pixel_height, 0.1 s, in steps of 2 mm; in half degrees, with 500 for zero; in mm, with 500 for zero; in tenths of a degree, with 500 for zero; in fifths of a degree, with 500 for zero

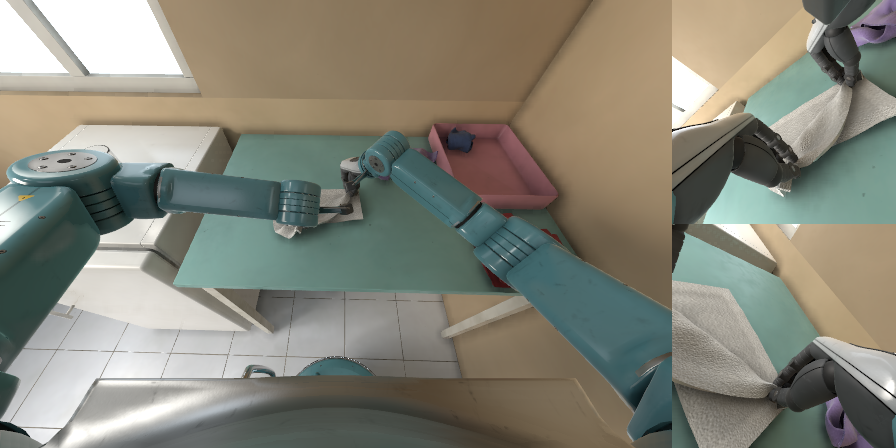R 42 482 459, 0 100 0, -46 0 89, 1, tips 15 37 125, 19 54 126, 5 51 125. L -85 465 335, -1 100 2, 37 2 -93, 0, tips 18 -36 125, 24 -51 126, 4 -50 125. Base. Head 0 55. Camera 1333, 0 82 57, 100 0 0

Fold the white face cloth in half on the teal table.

R349190425499502499499t502522491i500485494m500493497 L295208445496517499500t500477491i496513494m500504497 B500500500
